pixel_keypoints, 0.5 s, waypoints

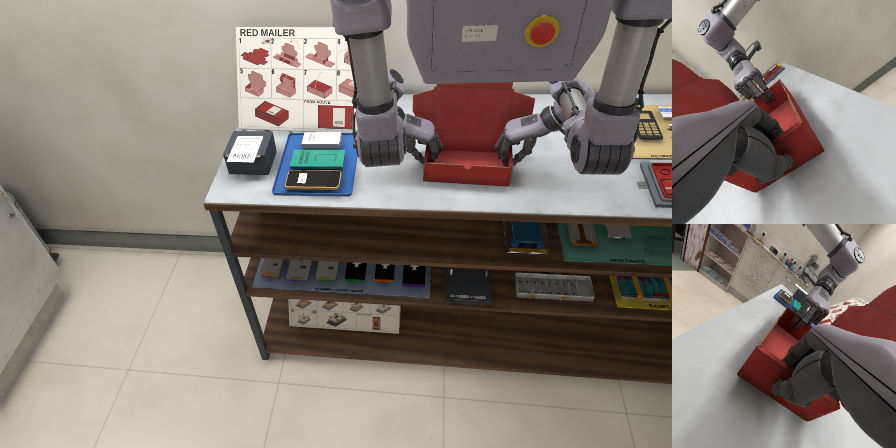R 455 -166 1436, -10 67 73, -98 -19 4, 3, tips 15 36 125, 21 54 125, 5 54 124, -12 43 55, -28 40 51. L 242 -173 1477, 28 68 68, -95 8 31, 3, tips 14 -40 123, 21 -58 124, 5 -59 124, -12 -43 55, -28 -41 51. Base. Camera 987, -9 -70 -71

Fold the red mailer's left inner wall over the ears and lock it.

R687351501674407501667405500t506538481i498474485m500484490r500499501l500500500 L582362504585416503596414501t499503500i500499500m500499500r500500499l500500500 B500500500
